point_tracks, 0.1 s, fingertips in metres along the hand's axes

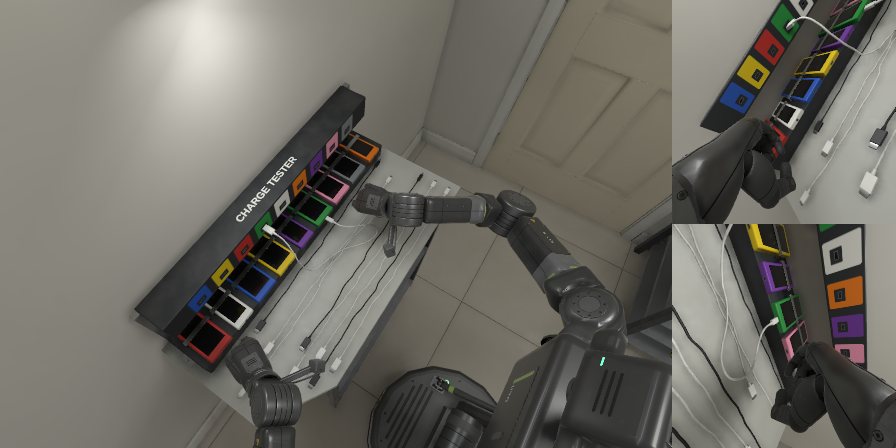R 107 -45 1093, 26 -1 97, -93 -25 25, 11, tips 17 29 106, 17 65 107, 7 43 75, -10 40 66, -21 39 59. L -185 311 896, -20 45 87, 52 80 -29, 5, tips 18 -33 106, 18 -62 108, 6 -43 74, -10 -40 66, -21 -39 60. Base. Camera 1049, -1 -48 -88
0: (365.8, 205.0, 0.977)
1: (379.4, 207.9, 1.089)
2: (368.6, 205.1, 1.096)
3 thumb: (0.017, 0.029, 0.106)
4 index: (0.017, 0.065, 0.107)
5 middle: (0.007, 0.043, 0.075)
6 ring: (-0.010, 0.040, 0.066)
7 little: (-0.021, 0.039, 0.059)
10: (254.0, 352.5, 0.791)
11: (255.2, 366.7, 0.892)
12: (250.0, 356.6, 0.899)
13 thumb: (0.018, -0.033, 0.106)
14 index: (0.018, -0.062, 0.108)
15 middle: (0.006, -0.043, 0.074)
16 ring: (-0.010, -0.040, 0.066)
17 little: (-0.021, -0.039, 0.060)
base: (0.000, 0.000, 0.000)

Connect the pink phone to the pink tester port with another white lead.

0: (364.4, 205.9, 1.007)
1: (381.0, 206.6, 1.115)
2: (371.1, 202.6, 1.124)
3 thumb: (0.018, 0.029, 0.107)
4 index: (0.018, 0.065, 0.107)
6 ring: (-0.010, 0.040, 0.065)
7 little: (-0.022, 0.039, 0.060)
10: (243.6, 363.5, 0.806)
11: (251.2, 376.8, 0.907)
12: (244.7, 368.0, 0.914)
13 thumb: (0.018, -0.032, 0.106)
15 middle: (0.006, -0.043, 0.075)
